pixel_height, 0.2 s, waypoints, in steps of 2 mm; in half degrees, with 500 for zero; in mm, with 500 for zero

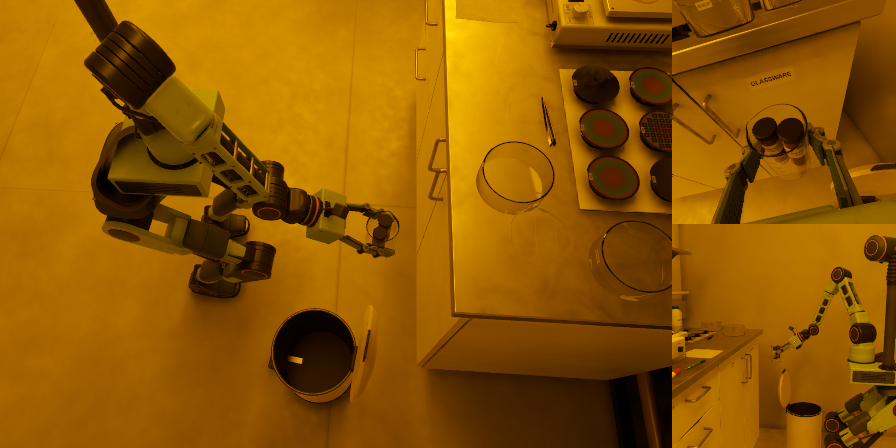R 82 994 412, 83 56 -5, -5 -1 -100, 68. Camera 1772, -2 91 40, 100 3 0

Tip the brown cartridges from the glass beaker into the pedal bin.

R380238386494497500481
